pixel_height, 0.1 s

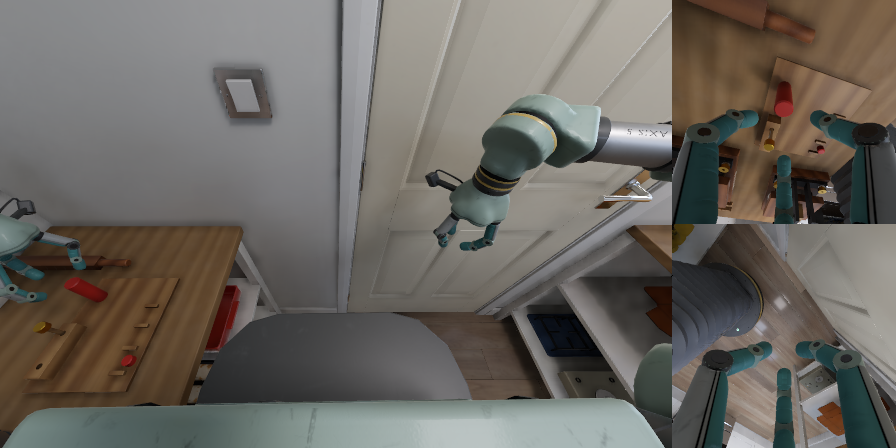R 255 392 285, 0 100 -1, 94 0 34, 32, tips 0 -24 147, 21 12 146, -20 12 147. L -577 418 207, 4 99 -16, 66 9 74, 68, tips 0 42 147, 36 -21 147, -36 -21 146. Base. Camera 551, 0 77 64, 100 0 0

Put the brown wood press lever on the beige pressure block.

R453238160500500500499t500499500i500500500m500500500 L049276133500500500501t500500500i500500500m500500500 B535499500
